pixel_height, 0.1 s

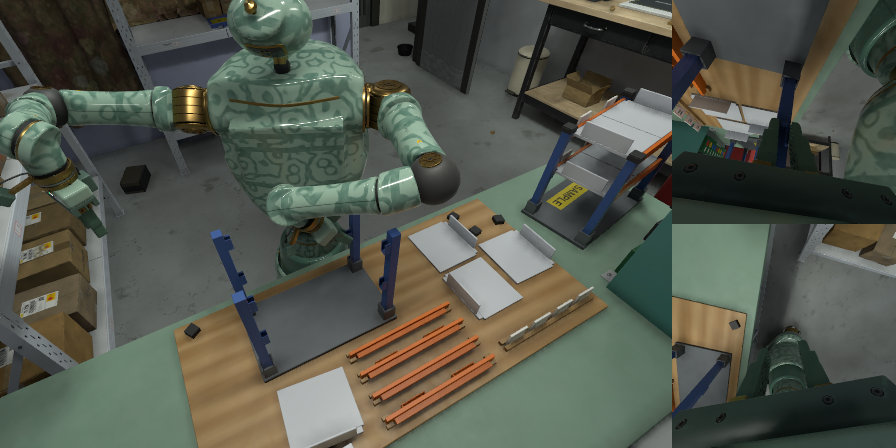R -530 519 525, 0 100 0, -81 0 59, 36. L -9 650 593, 56 78 28, -44 0 90, 14. Base. Camera 813, -3 71 70, 100 5 0

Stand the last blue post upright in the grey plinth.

R093225294 L344236161500501501517 B500500500
